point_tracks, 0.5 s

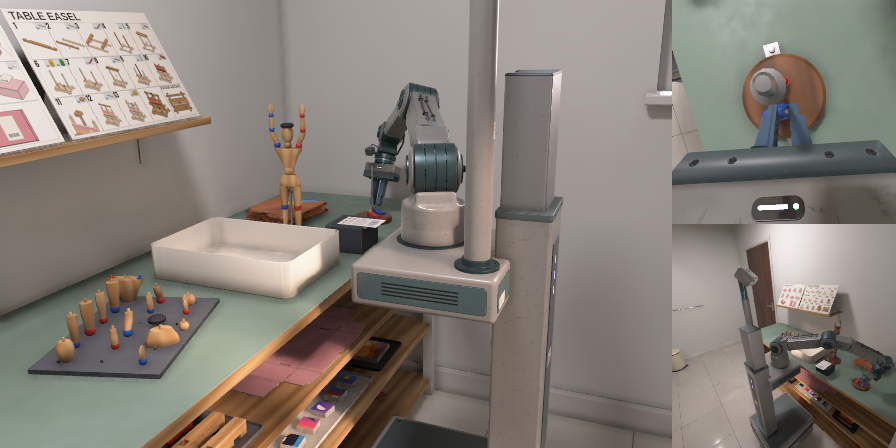R 130 -73 2094, -21 98 -6, -81 -14 56, 13. Base. Camera 564, -3 -96 -27
0: (382.8, 164.0, 2.101)
1: (379.6, 200.8, 2.085)
2: (371.0, 199.6, 2.103)
base: (0.000, 0.000, 0.000)

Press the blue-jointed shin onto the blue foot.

0: (390.3, 142.1, 2.034)
1: (387.1, 180.0, 2.018)
2: (378.1, 178.9, 2.037)
